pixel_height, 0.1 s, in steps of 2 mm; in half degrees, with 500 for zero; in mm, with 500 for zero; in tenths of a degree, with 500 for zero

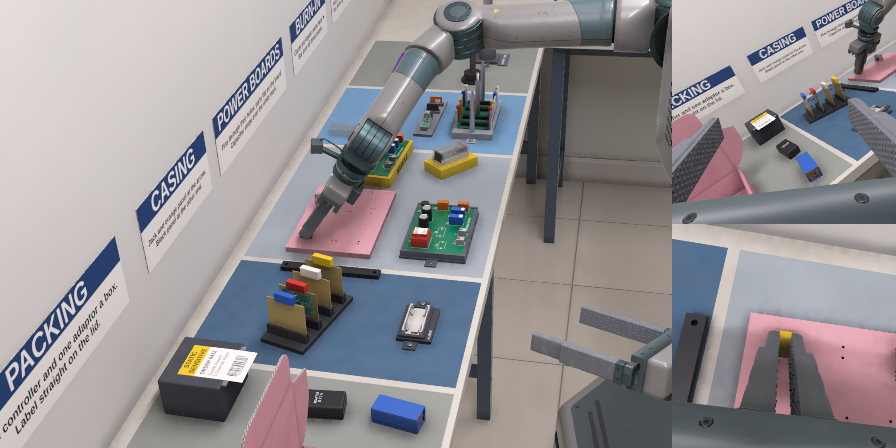R -136 1078 1725, -54 83 14, 26 0 97, 11. L 253 834 1042, -77 7 64, 63 28 73, 128. Base. Camera 1871, -4 53 85, 100 7 0

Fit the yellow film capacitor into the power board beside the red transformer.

R306213416500497500489 L565328519500500500500 B500500500
